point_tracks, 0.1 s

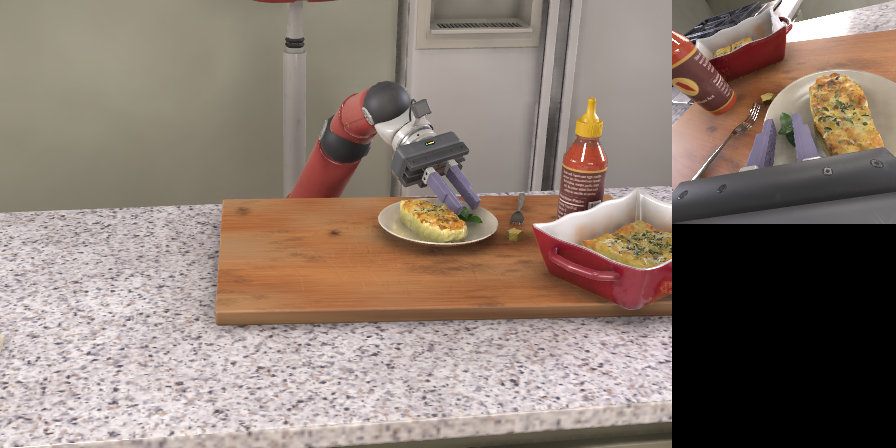R 193 -32 1554, 50 72 -49, -84 27 -46, 22. Camera 1539, 2 -92 -39
0: (420.2, 147.3, 1.613)
1: (473.9, 197.9, 1.564)
2: (452.0, 205.2, 1.545)

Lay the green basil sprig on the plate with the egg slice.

0: (420.1, 147.4, 1.613)
1: (473.6, 198.1, 1.565)
2: (451.7, 205.3, 1.545)
